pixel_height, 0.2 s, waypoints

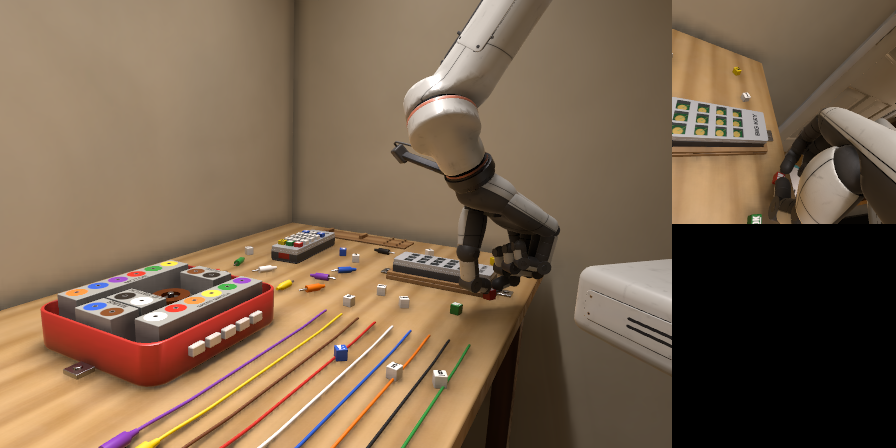R 243 254 706, 0 100 0, 91 0 42, 0, tips 24 51 155, 26 80 157, 9 62 101, -14 57 90, -30 56 81. Base. Camera 281, 1 21 98, 100 -3 0

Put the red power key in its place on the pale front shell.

R465268051501480500500t501506498i501494497m500500496r500501497l500501498 B500500500
